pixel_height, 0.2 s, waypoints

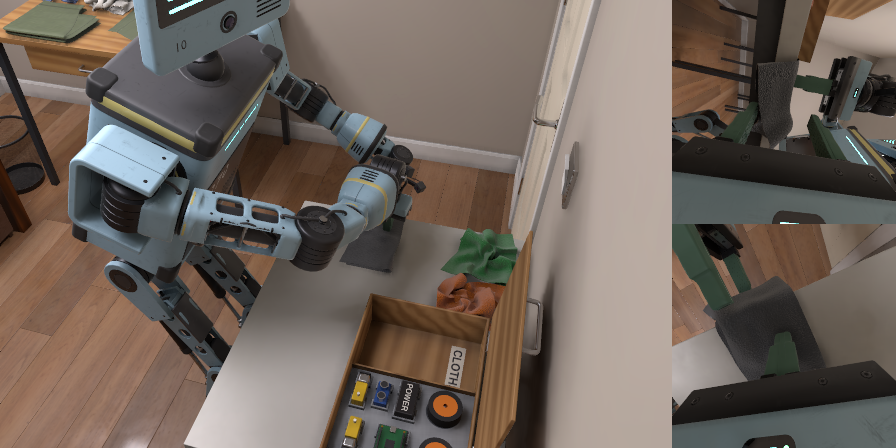R 111 1080 1135, 6 98 20, 90 3 -44, 0. L 98 1095 1218, -28 0 -96, 0 -100 0, 70. Base. Camera 1096, -1 69 73, 100 2 0

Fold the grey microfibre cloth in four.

R386225014500500500502 L381205000500500500495
